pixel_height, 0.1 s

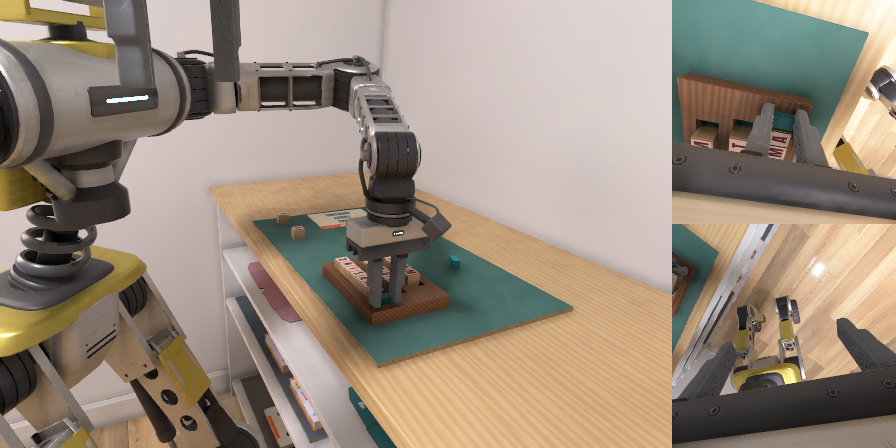R -111 4 360, 0 100 0, -26 0 -97, 110. L 78 320 594, 0 100 0, -91 0 -42, 23. Base. Camera 365, 1 33 94, 100 -2 0

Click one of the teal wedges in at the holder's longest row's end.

R188067361 L384302032500500500477
